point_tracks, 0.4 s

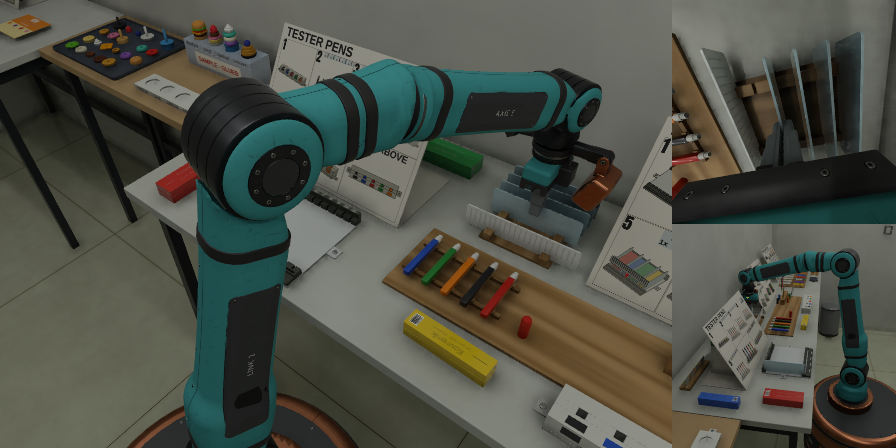R 375 -31 998, 5 73 68, 64 -55 54, 3. Base. Camera 734, -5 -73 -68
0: (550.0, 153.7, 0.916)
1: (533.2, 209.6, 0.992)
2: (538.4, 203.1, 1.004)
base: (0.000, 0.000, 0.000)

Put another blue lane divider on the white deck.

0: (552.1, 140.8, 0.898)
1: (535.2, 198.3, 0.975)
2: (540.0, 192.6, 0.985)
